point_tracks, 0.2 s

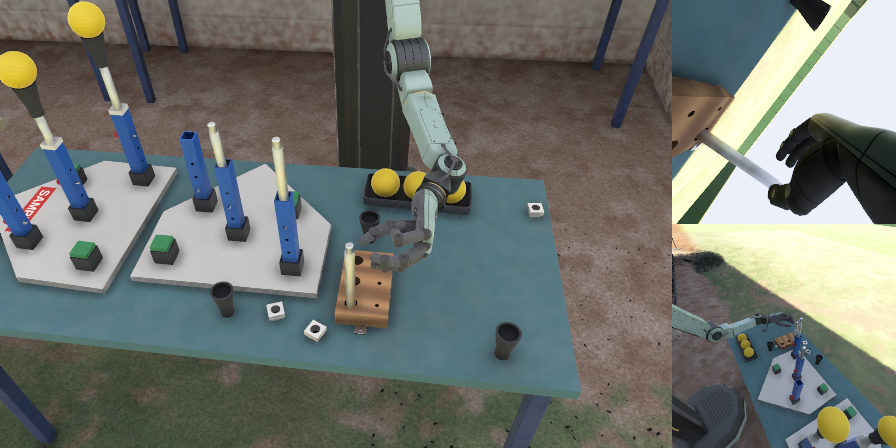R 73 50 1096, -93 28 -24, 36 65 -67, 38, tips 19 28 149, 30 84 150, 8 85 150, -13 48 79. Base. Camera 991, -3 -71 -71
0: (427.5, 231.4, 1.124)
1: (366.5, 238.9, 1.115)
2: (378.7, 258.9, 1.076)
3: (0.019, 0.028, 0.149)
4: (0.030, 0.084, 0.150)
5: (0.008, 0.085, 0.150)
6: (-0.013, 0.048, 0.079)
base: (0.000, 0.000, 0.000)

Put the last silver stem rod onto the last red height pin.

0: (426.1, 231.4, 1.124)
1: (365.3, 239.4, 1.115)
2: (377.4, 259.3, 1.076)
5: (0.008, 0.084, 0.150)
